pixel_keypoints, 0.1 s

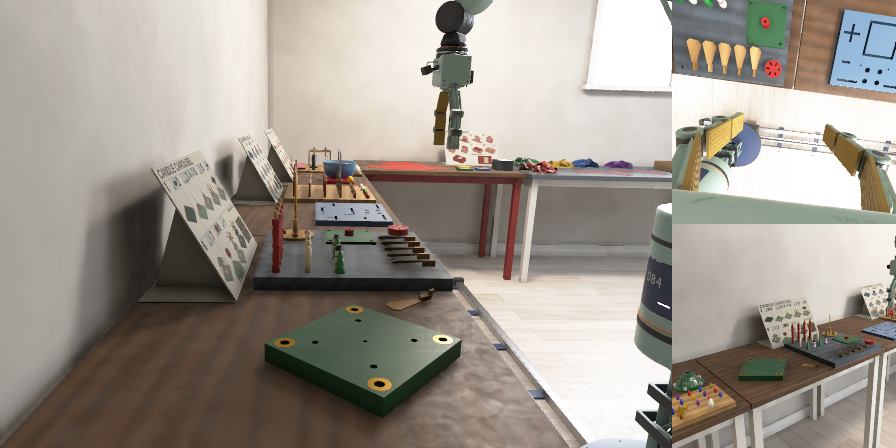R 318 -233 1441, -3 97 22, -3 -23 97, 149. Camera 381, 3 -97 -22

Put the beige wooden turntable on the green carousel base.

R596317492598383506589378480
